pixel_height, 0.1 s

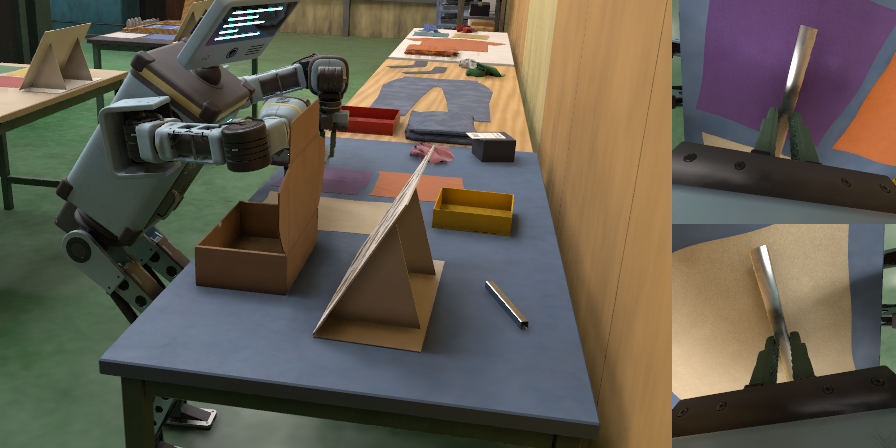R -87 613 1912, 0 100 0, -97 0 25, 16. L -5 571 2164, 0 100 1, 99 0 -10, 16. Base. Camera 662, 1 34 94, 100 -3 0

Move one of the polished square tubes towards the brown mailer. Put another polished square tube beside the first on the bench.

R292196037500492500496 L325153088499509501496
